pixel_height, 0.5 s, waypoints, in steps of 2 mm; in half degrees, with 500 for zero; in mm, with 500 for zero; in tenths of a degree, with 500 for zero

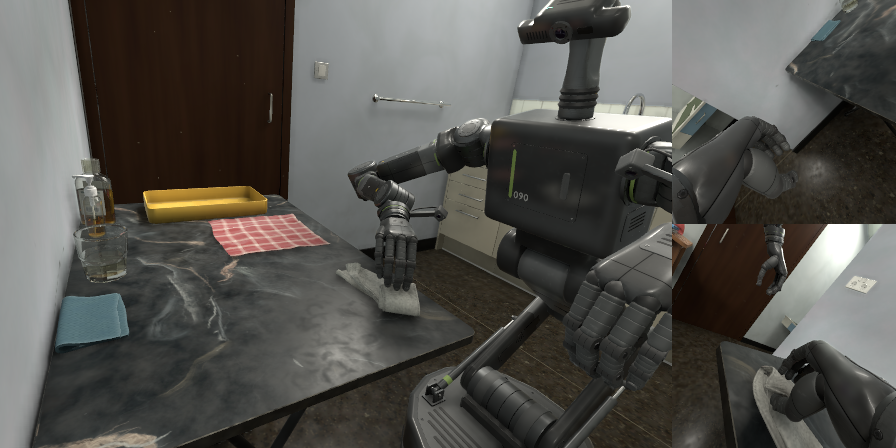R 147 316 600, -5 85 -53, -7 -53 -85, 30, tips 15 24 124, 21 70 125, 4 70 125, -13 69 121, -28 71 109. L 276 211 289, 0 100 0, 95 0 31, 32, tips 15 -23 124, 21 -70 125, 4 -70 125, -12 -71 122, -28 -73 110. Base. Camera 1103, 3 33 94, 100 -8 0

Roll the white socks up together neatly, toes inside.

R402265410526501498508t500496500i500504500m500503499r500505500l500504500 L603351446500500500501t500500500i500500500m500500500r500500500l500500500 B500500500
